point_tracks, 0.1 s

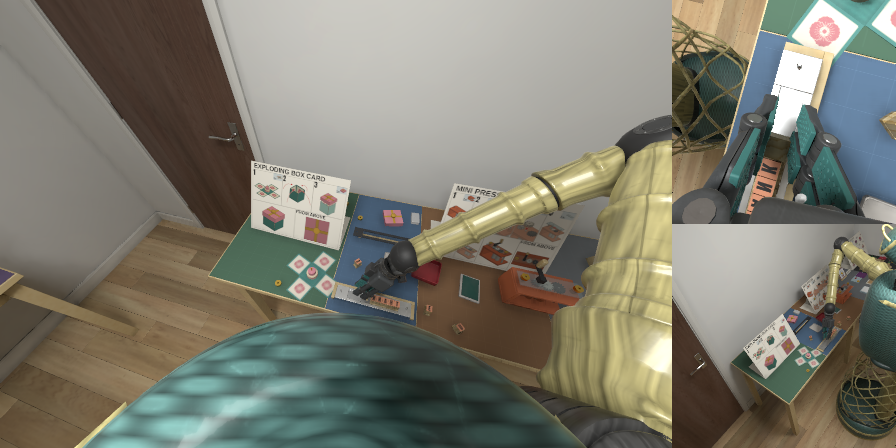R 91 225 769, -44 59 68, 26 -64 73, 21. Base. Camera 819, 0 -62 -78
0: (381.6, 273.2, 0.687)
1: (360.3, 293.8, 0.754)
2: (362.4, 283.6, 0.784)
base: (0.000, 0.000, 0.000)

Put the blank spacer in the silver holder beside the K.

0: (381.3, 274.5, 0.694)
1: (360.3, 294.3, 0.761)
2: (362.2, 285.3, 0.788)
